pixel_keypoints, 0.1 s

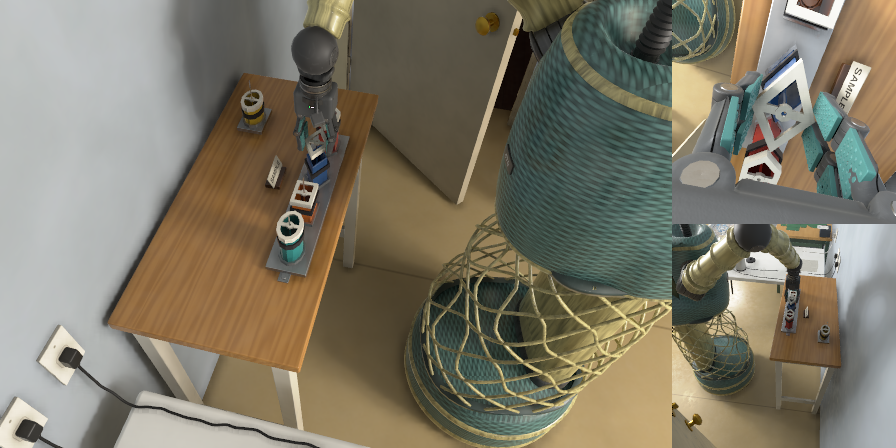R -42 -186 1172, -1 59 81, -97 -19 12, 51. Base. Camera 1811, 1 -60 -80

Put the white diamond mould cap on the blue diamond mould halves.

R479317510493383510466375509 B500500500
